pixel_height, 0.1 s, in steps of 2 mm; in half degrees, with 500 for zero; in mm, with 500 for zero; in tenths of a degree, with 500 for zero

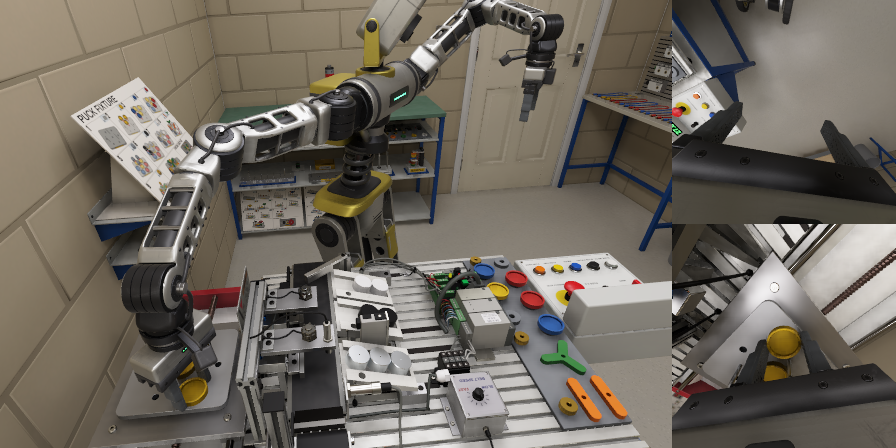R -251 534 380, 0 100 0, -43 0 -90, 45. L 526 323 1083, 0 100 0, 53 0 85, 110. Base. Camera 1485, -2 53 85, 100 4 0

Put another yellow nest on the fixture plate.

R191388475500500500510 L527110581 B500500500
